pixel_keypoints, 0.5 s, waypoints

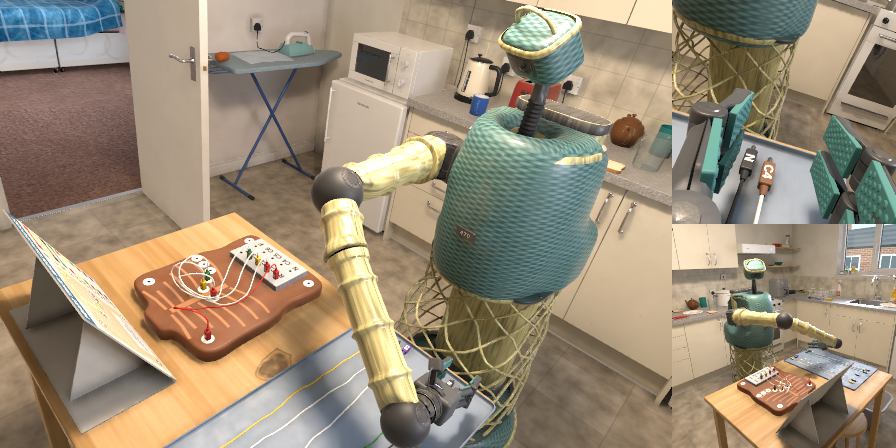R 259 329 1017, 60 -7 80, 74 43 -52, 57. Base. Camera 846, 12 -85 -51

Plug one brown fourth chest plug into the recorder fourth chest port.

R595759501612721491627737511 B500500500
